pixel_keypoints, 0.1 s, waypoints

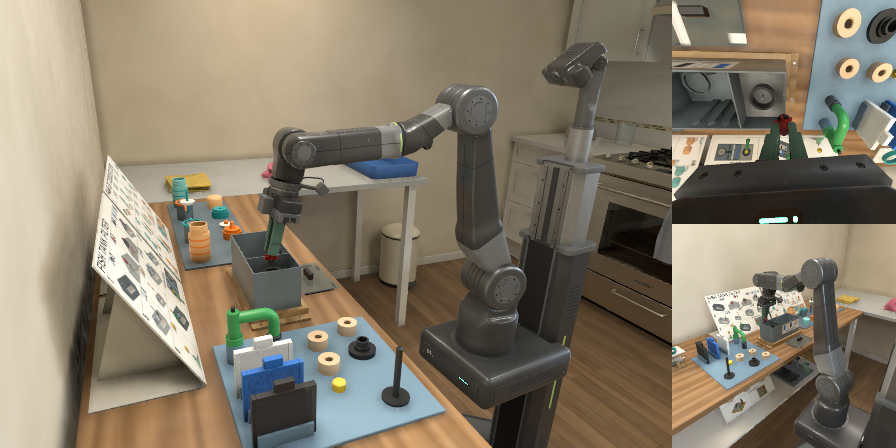R -139 52 1022, -23 95 22, 49 31 -82, 12. Base. Camera 573, 3 -94 -34

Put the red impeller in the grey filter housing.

R447460542434533538437538548 B500499500
